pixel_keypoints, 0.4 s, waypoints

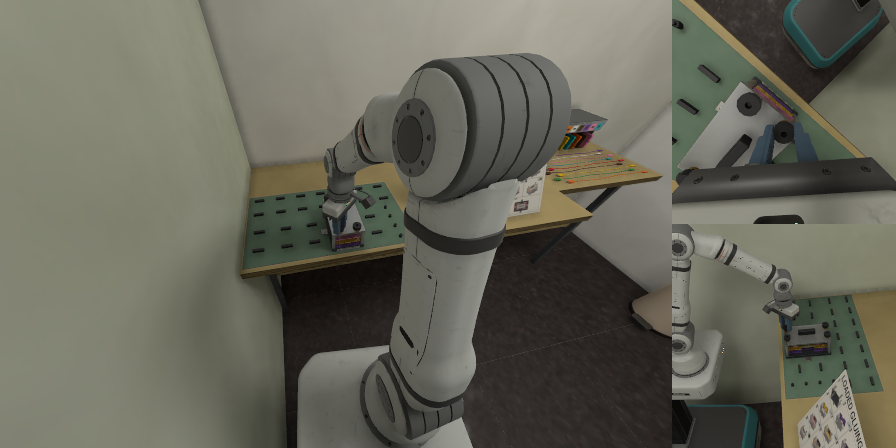R 12 10 693, 0 70 71, -53 61 -60, 25. Camera 1456, 0 -70 -72

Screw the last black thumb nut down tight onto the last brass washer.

R503457500511498494494507506
